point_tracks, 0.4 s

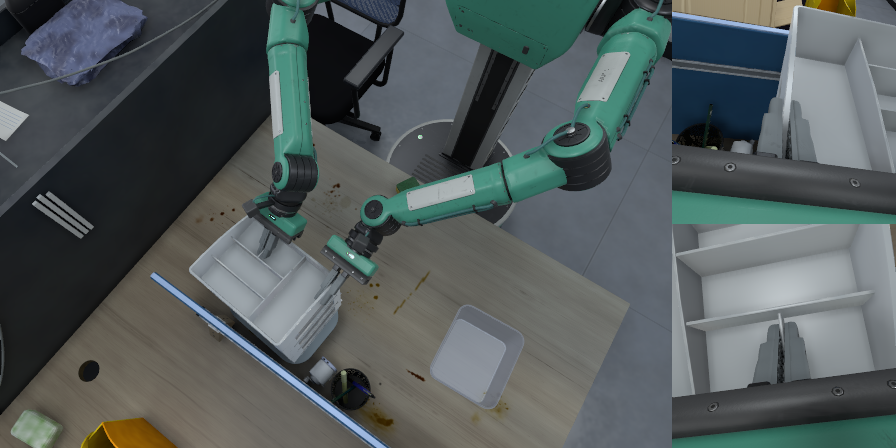R -155 58 1039, -37 75 55, -77 -57 26, 3. L -27 152 987, -58 81 5, -78 -57 26, 4. Camera 1311, -2 -39 -92
0: (280.8, 207.5, 0.973)
1: (267.7, 252.8, 1.036)
2: (260.0, 246.6, 1.042)
10: (355.6, 249.5, 0.981)
11: (317.3, 292.8, 0.990)
12: (326.2, 299.8, 0.983)

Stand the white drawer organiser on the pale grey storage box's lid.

0: (285.5, 216.5, 0.993)
1: (271.4, 260.4, 1.055)
2: (264.7, 255.1, 1.060)
10: (359.1, 257.0, 1.002)
11: (322.3, 299.9, 1.010)
12: (329.6, 305.7, 1.005)
